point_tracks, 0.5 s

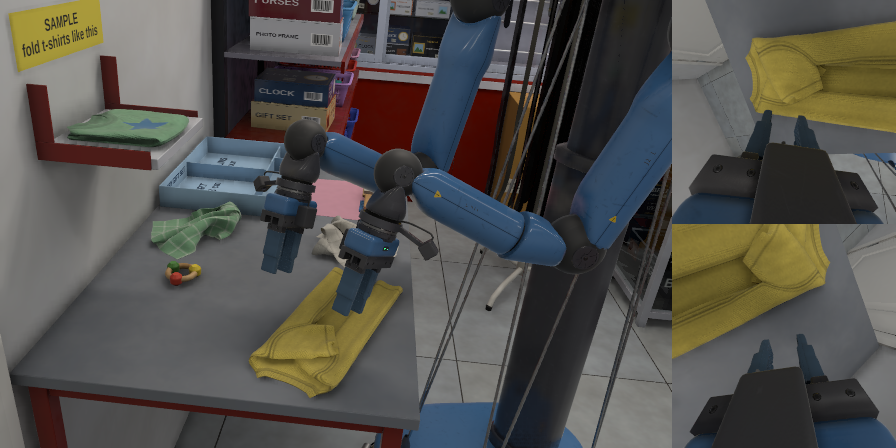R -103 73 1049, -23 97 9, -51 -4 -86, 36. L 21 129 950, -33 93 15, 51 4 86, 34. Base. Camera 1443, 7 -90 -43
0: (291.7, 197.9, 1.038)
1: (286.1, 263.8, 1.073)
2: (267.2, 264.4, 1.024)
10: (374.2, 234.3, 0.932)
11: (356.5, 302.5, 0.974)
12: (339.8, 305.0, 0.927)
base: (0.000, 0.000, 0.000)

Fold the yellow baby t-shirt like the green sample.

0: (291.6, 198.3, 1.038)
1: (285.9, 264.3, 1.072)
2: (267.0, 264.8, 1.024)
10: (373.9, 234.8, 0.931)
11: (356.4, 303.0, 0.973)
12: (339.5, 305.6, 0.926)
base: (-0.018, -0.066, 0.177)
